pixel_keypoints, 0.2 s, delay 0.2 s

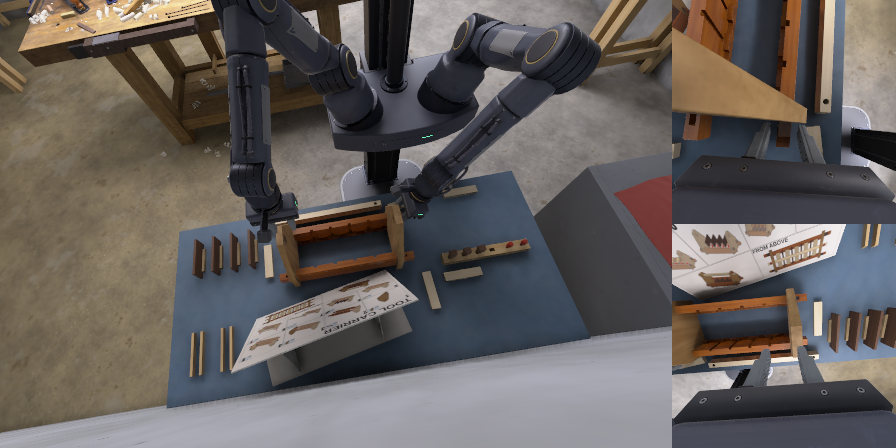R -134 7 792, 11 42 90, -98 17 4, 38. L 193 -31 968, -31 44 84, -14 -90 42, 38. Base. Camera 947, -10 -41 -90

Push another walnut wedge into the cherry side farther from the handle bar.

R433470500 L588445463565465468569489467 B500500500
